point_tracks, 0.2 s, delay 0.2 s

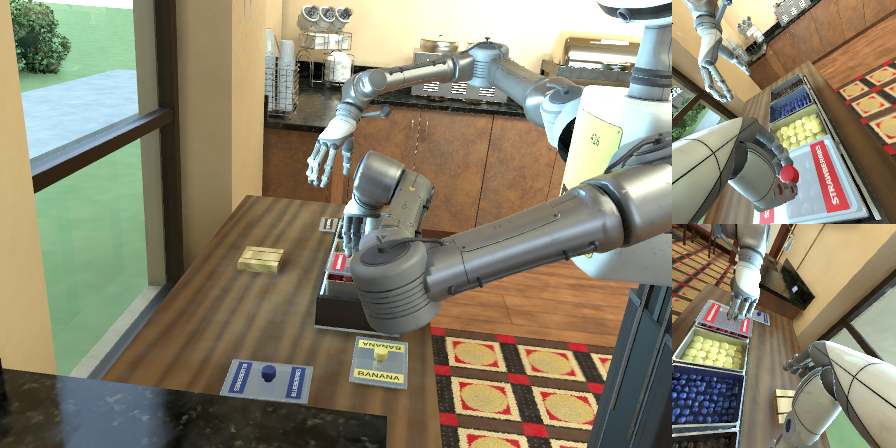R -2 -119 1453, -7 93 36, -57 26 -78, 104, tips 8 -13 131, 24 111 135, 7 115 134, -11 115 130. L 57 65 1229, -8 93 35, 17 35 -92, 17, tips 15 -32 134, 25 -67 135, 7 -64 135, -11 -60 131. Base. Camera 660, 7 -93 -37
0: (337.7, 128.2, 1.410)
1: (347.9, 170.9, 1.502)
2: (319.7, 180.6, 1.405)
3: (0.008, -0.013, 0.131)
4: (0.024, 0.111, 0.135)
5: (0.007, 0.115, 0.134)
6: (-0.011, 0.115, 0.130)
10: (367.4, 199.9, 1.187)
11: (363.6, 257.2, 1.212)
12: (359.8, 250.2, 1.246)
13: (0.015, -0.032, 0.134)
14: (0.025, -0.067, 0.135)
15: (0.007, -0.064, 0.135)
16: (-0.011, -0.060, 0.131)
base: (0.000, 0.000, 0.000)

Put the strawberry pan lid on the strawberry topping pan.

0: (337.7, 128.2, 1.409)
1: (347.9, 170.8, 1.501)
2: (319.7, 180.6, 1.405)
3: (0.009, -0.013, 0.132)
4: (0.024, 0.115, 0.134)
6: (-0.011, 0.116, 0.130)
10: (367.3, 204.4, 1.192)
11: (362.7, 260.0, 1.223)
12: (360.5, 255.8, 1.243)
13: (0.012, -0.047, 0.129)
14: (0.024, -0.056, 0.132)
15: (0.007, -0.059, 0.134)
16: (-0.011, -0.061, 0.131)
